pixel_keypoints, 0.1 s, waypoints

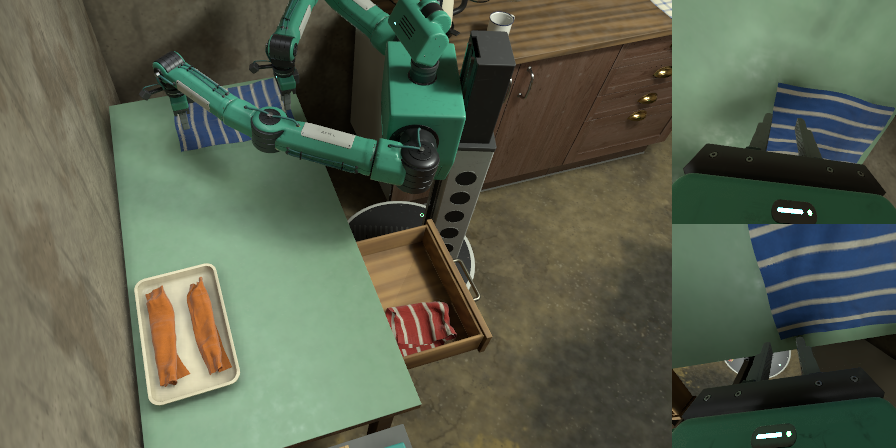R -165 -401 1823, -3 59 80, -30 -77 56, 36. L -478 -326 1760, -1 59 81, -30 -77 56, 34. Base. Camera 2139, 2 -60 -80

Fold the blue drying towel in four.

R448287516452338515448321515 L343317516350350517352369514
